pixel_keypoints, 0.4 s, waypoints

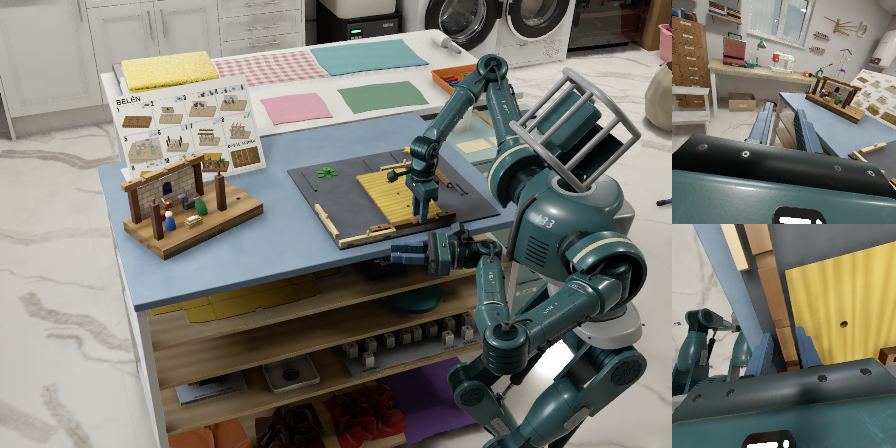R 235 -25 2190, 0 83 55, -36 -52 78, 32. L 138 65 1783, -100 -3 3, 4 -54 84, 30. Base. Camera 1225, 0 -83 -55

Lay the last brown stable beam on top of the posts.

R585434502586495502578481502 L611544500
